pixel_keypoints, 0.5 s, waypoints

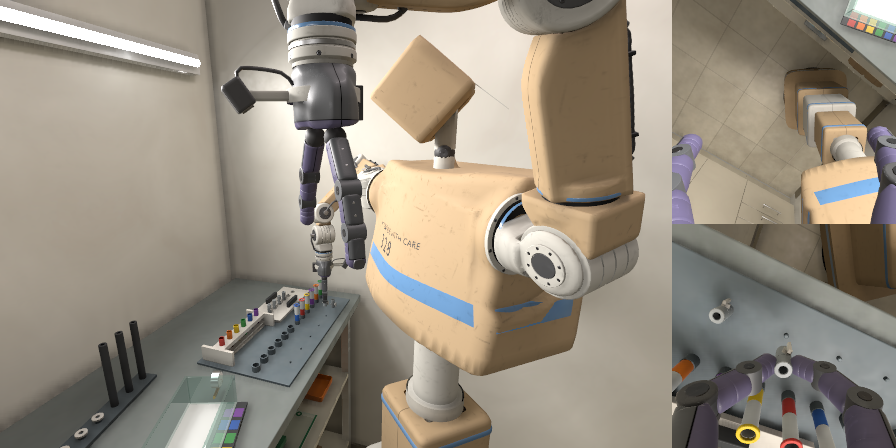R -39 263 1252, 1 97 23, 5 23 -97, 8, tips 0 -13 145, 0 11 146. L -9 5 349, 2 97 25, -33 -23 91, 126, tips 0 75 146, 0 -74 147. Base. Camera 646, -1 -97 -25

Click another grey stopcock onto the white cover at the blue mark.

R468535538470580533470583541t500510496i500485494 L486315501470483501517539501 B500500500
